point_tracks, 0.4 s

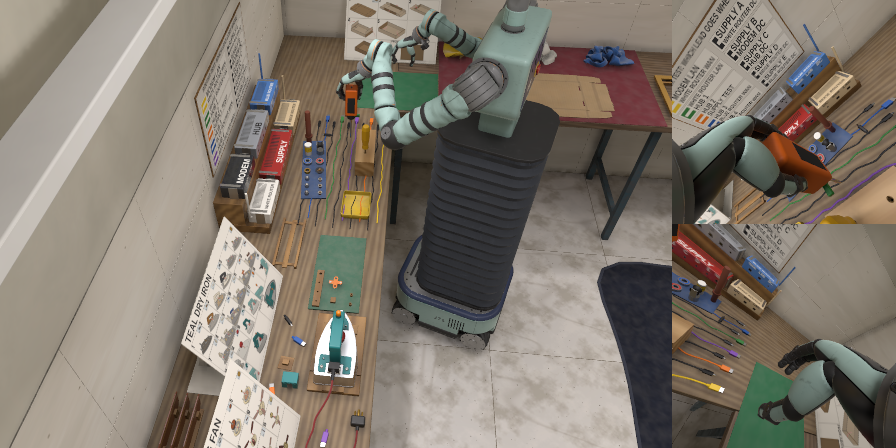R 253 -611 2199, 1 67 74, -90 -31 30, 52, tips 12 7 105, 20 71 106, 5 71 105. L 49 -442 2023, 2 68 74, 100 1 -4, 36, tips 12 -11 104, 20 -59 105, 6 -60 105. Base. Camera 1487, -1 -67 -74
0: (404.5, 32.0, 2.110)
1: (411.0, 63.3, 2.188)
2: (393.2, 58.9, 2.210)
3: (0.012, 0.007, 0.105)
4: (0.020, 0.071, 0.106)
5: (0.005, 0.071, 0.105)
10: (349.0, 65.3, 1.935)
11: (357.3, 95.6, 2.022)
12: (341.1, 95.6, 2.025)
13: (0.012, -0.011, 0.104)
14: (0.020, -0.059, 0.105)
15: (0.006, -0.060, 0.105)
base: (0.000, 0.000, 0.000)

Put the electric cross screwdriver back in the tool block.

0: (404.4, 32.1, 2.109)
1: (410.9, 63.4, 2.187)
2: (393.1, 59.1, 2.208)
3: (0.012, 0.007, 0.104)
4: (0.020, 0.072, 0.105)
5: (0.005, 0.072, 0.105)
10: (348.7, 65.4, 1.934)
11: (354.9, 95.6, 2.021)
12: (343.1, 95.7, 2.023)
13: (0.015, -0.039, 0.098)
14: (0.019, -0.046, 0.102)
15: (0.005, -0.047, 0.100)
base: (0.005, -0.046, -0.022)
